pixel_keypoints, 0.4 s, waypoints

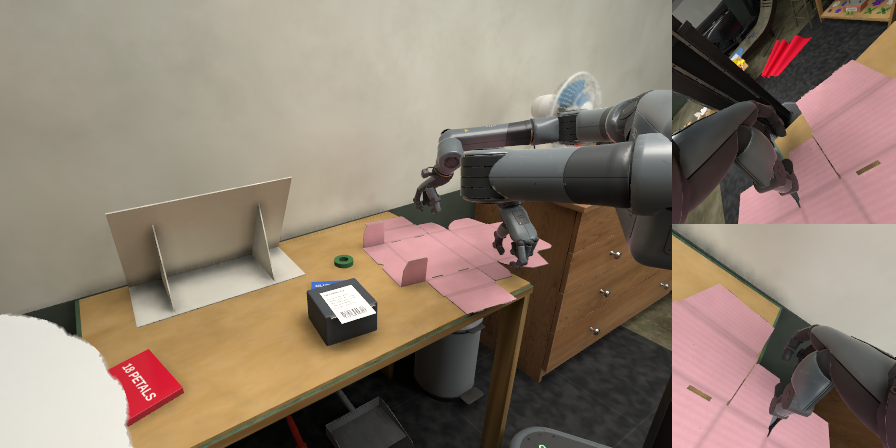R 305 -38 1367, 11 96 27, -36 -22 91, 21, tips 17 21 108, 26 72 109, 6 44 75, -13 40 67. L 438 92 1060, -3 83 55, -38 -52 77, 21, tips 17 -20 107, 26 -72 109, 6 -44 75, -13 -40 67. Base. Camera 592, -3 -91 -41

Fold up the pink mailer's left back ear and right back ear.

R589428500596483497587479503t500500500i500500500m500500500r500500499 L681516509663564511675581505i500500500m500500500r500500500 B500500500
